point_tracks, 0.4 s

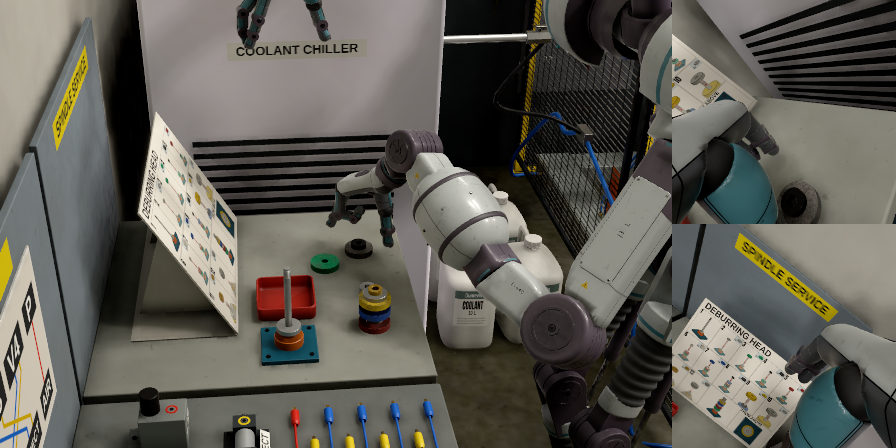R -92 -350 1735, 0 86 51, -97 12 -21, 119, tips 21 -14 152, 30 130 154, 6 130 155. L 49 11 1915, -3 85 52, 86 29 -41, 77, tips 21 7 153, 22 -126 154, 9 -54 93. Camera 1033, 0 -86 -51
0: (284.0, -29.8, 1.674)
1: (322.0, 31.8, 1.749)
2: (248.6, 37.6, 1.720)
3: (0.021, -0.014, 0.152)
4: (0.030, 0.130, 0.154)
5: (0.006, 0.130, 0.155)
10: (361.5, 177.0, 1.853)
11: (379.6, 235.3, 1.895)
12: (338.2, 221.6, 1.936)
13: (0.021, 0.007, 0.153)
14: (0.022, -0.126, 0.154)
15: (0.009, -0.054, 0.093)

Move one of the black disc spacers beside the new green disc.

0: (284.0, -29.8, 1.674)
1: (322.0, 31.9, 1.749)
2: (248.6, 37.6, 1.720)
10: (361.0, 180.0, 1.855)
11: (373.8, 236.3, 1.902)
12: (343.0, 226.1, 1.932)
13: (0.021, -0.011, 0.153)
14: (0.022, -0.110, 0.155)
